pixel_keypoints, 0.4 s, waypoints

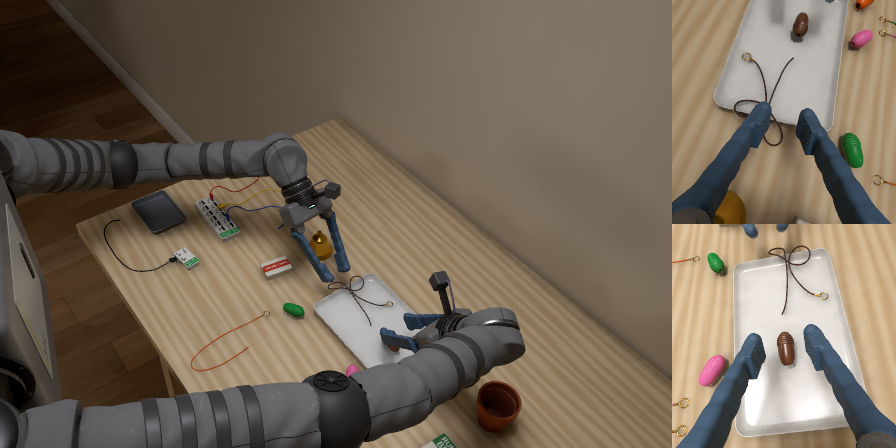R 119 195 1179, -47 9 88, 79 -40 47, 42. L -3 94 1288, 41 90 15, -73 42 -54, 28. Camera 1830, 5 -71 -70

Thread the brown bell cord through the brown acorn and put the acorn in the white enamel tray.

R600662505549668505574644504 L472491504488579504506562502
